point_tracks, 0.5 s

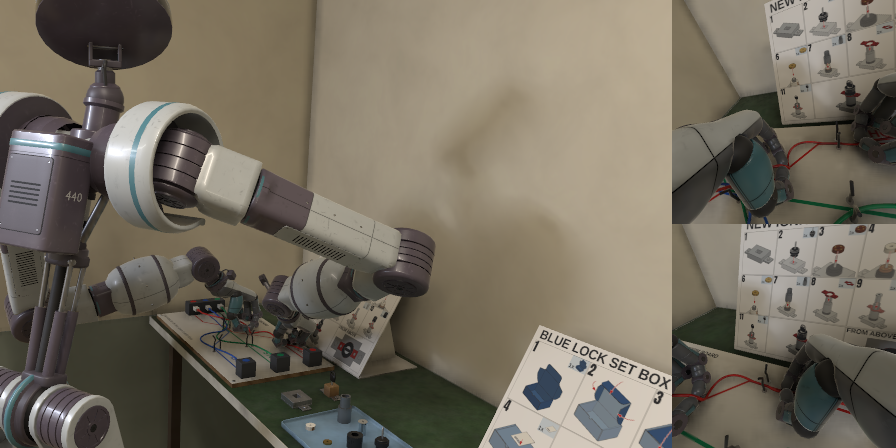R -141 340 1909, -41 76 51, 81 4 59, 0, tips 24 48 134, 28 65 136, 9 56 79. L -256 312 1989, 17 98 5, -52 13 -85, 0, tips 25 -44 133, 29 -65 135, 9 -56 79. Base. Camera 1481, 6 -98 -17
0: (301.0, 315.1, 1.848)
1: (281.4, 344.8, 1.903)
2: (287.5, 344.3, 1.915)
3: (0.024, 0.048, 0.134)
4: (0.028, 0.065, 0.136)
5: (0.009, 0.056, 0.079)
10: (239.8, 289.8, 1.983)
11: (244.8, 331.1, 1.981)
12: (249.1, 329.3, 1.998)
13: (0.025, -0.044, 0.133)
14: (0.029, -0.065, 0.135)
15: (0.009, -0.056, 0.079)
base: (0.000, 0.000, 0.000)

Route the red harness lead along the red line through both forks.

0: (300.9, 315.1, 1.848)
1: (281.3, 344.8, 1.904)
2: (287.4, 344.3, 1.915)
3: (0.025, 0.056, 0.130)
4: (0.029, 0.057, 0.132)
10: (237.7, 290.6, 1.985)
11: (244.8, 331.7, 1.977)
12: (249.1, 329.9, 1.994)
13: (0.025, -0.051, 0.131)
14: (0.029, -0.059, 0.132)
15: (0.009, -0.055, 0.079)
